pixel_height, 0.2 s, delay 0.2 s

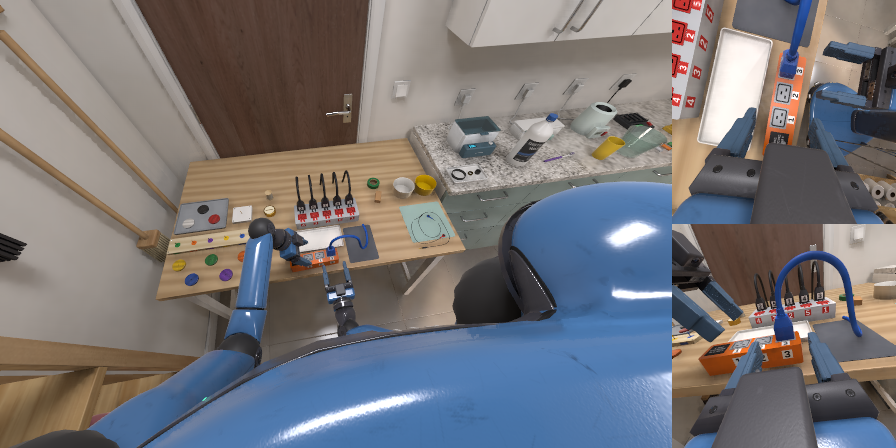R -6 807 326, -21 0 98, 98 -1 21, 66. L -114 769 368, 46 88 10, 21 0 -98, 76. Camera 870, 0 84 54, 100 0 0

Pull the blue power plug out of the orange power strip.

R333265062500500501486 L305253093500500500488
